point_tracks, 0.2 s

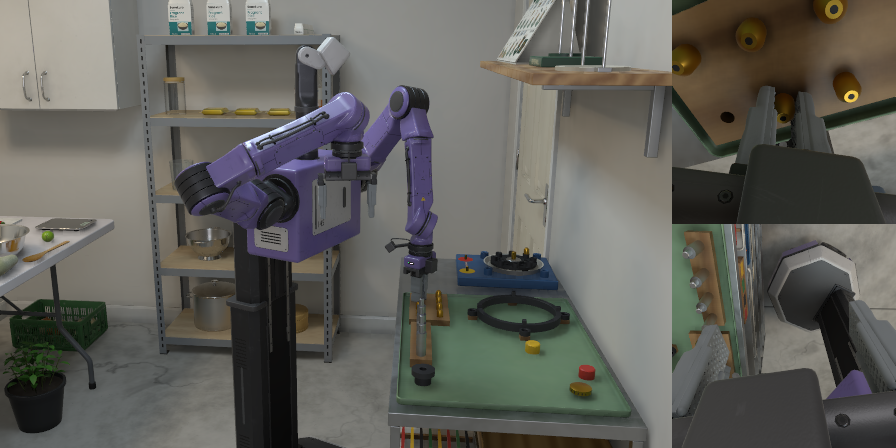R 24 -26 1473, 0 97 25, -100 3 -9, 94. L 229 199 1876, 0 97 25, -60 20 -78, 16. Base. Camera 705, 0 -97 -25
0: (346.1, 155.8, 1.442)
1: (372.1, 210.2, 1.478)
2: (319.7, 211.4, 1.468)
10: (419.3, 253.6, 1.846)
11: (414.7, 297.1, 1.862)
12: (421.2, 293.5, 1.889)
base: (0.000, 0.000, 0.000)

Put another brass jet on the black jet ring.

0: (346.1, 155.7, 1.443)
1: (372.0, 210.1, 1.478)
2: (319.7, 211.3, 1.468)
10: (419.7, 248.2, 1.843)
11: (416.4, 291.1, 1.865)
12: (420.2, 289.0, 1.880)
